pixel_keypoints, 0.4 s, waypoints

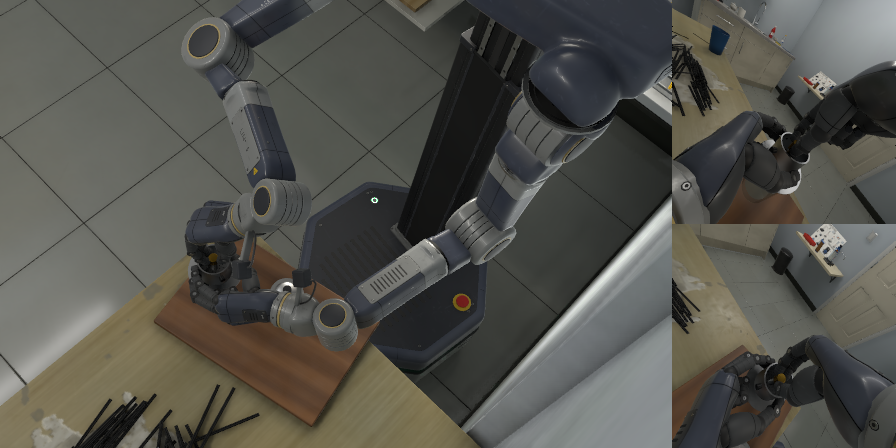R -205 55 1306, -6 49 87, -96 -25 7, 7, tips 13 34 124, 24 57 124, 5 57 125, -10 43 55, -22 42 51. L -204 72 1331, -51 -61 61, 86 -42 30, 50, tips 15 -14 124, 24 -80 126, 6 -80 125, -10 -42 56, -22 -42 51. Base. Camera 1363, 9 -45 -89

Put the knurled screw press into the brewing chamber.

R372496493386549495367542494t500498500i500502500m500502500r500500500l500500500 L410633500394551499365572502t501480497i499512498m500510498r500500500l500500500 B500500500
